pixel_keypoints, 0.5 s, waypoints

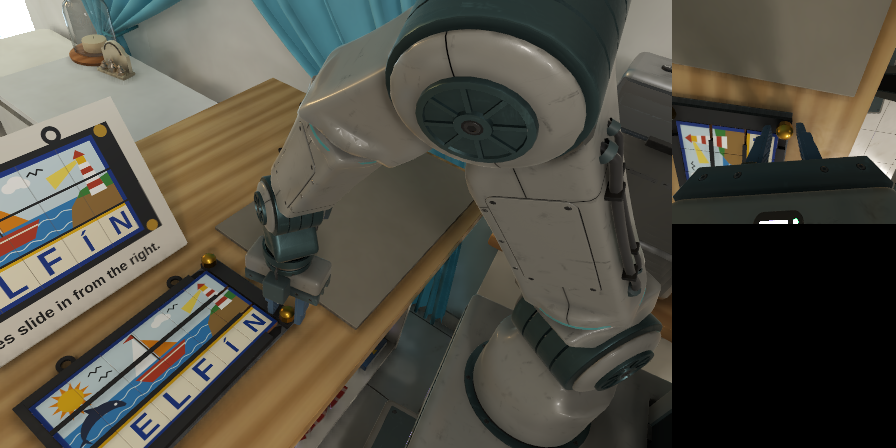R -75 131 704, -10 71 70, 92 34 -21, 34. Camera 626, 9 -71 -70

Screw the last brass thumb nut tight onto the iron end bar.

R452549502437640471464612529
